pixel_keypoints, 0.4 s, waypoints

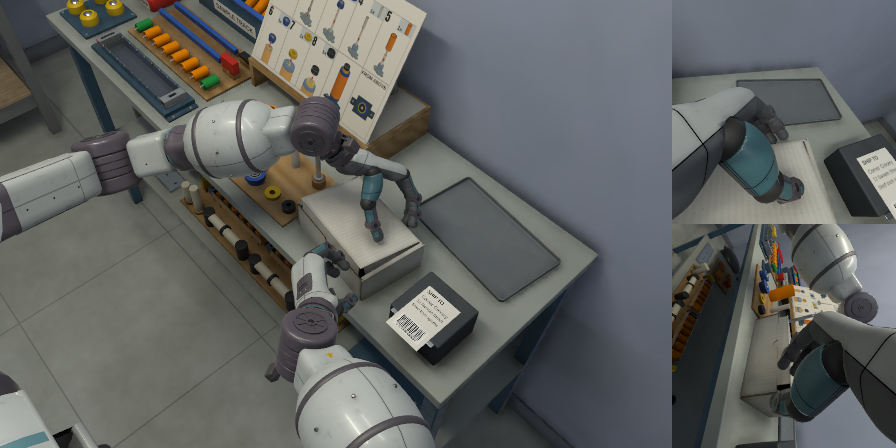R 11 108 1105, 53 10 84, -41 -84 35, 38, tips 21 29 153, 30 87 155, 5 88 155. L 114 2 1197, 21 95 24, -81 30 -51, 65, tips 24 -14 153, 30 -98 155, 6 -101 155. Base. Camera 1895, 0 -61 -79

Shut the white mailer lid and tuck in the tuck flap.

R478634486520639493515595478t500500500i500500500m500500500 L536422500538519511570494500t498499500i500500500m500502499 B500500500
